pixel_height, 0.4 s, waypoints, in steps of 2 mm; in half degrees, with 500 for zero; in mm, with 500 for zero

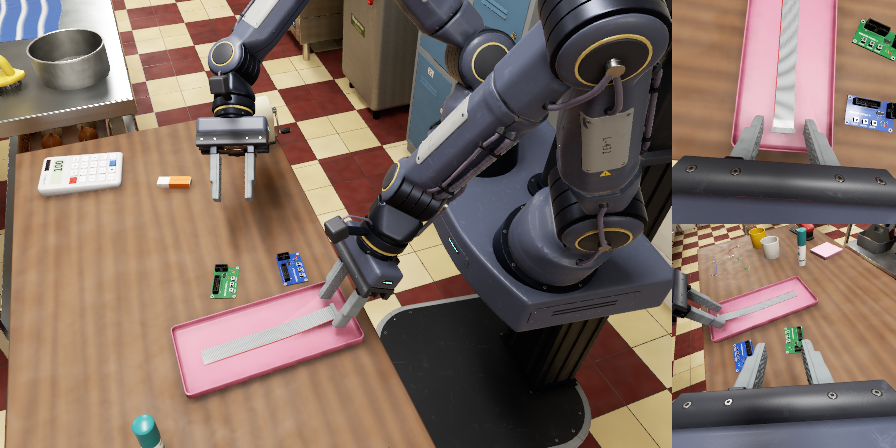R -156 595 682, 4 54 -84, -100 2 -3, 40. L 6 679 527, -46 87 -18, -37 0 93, 46. Camera 1526, 1 70 72, 100 -1 0

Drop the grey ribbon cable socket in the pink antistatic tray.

R232192466499500500500 L333302426500500501514
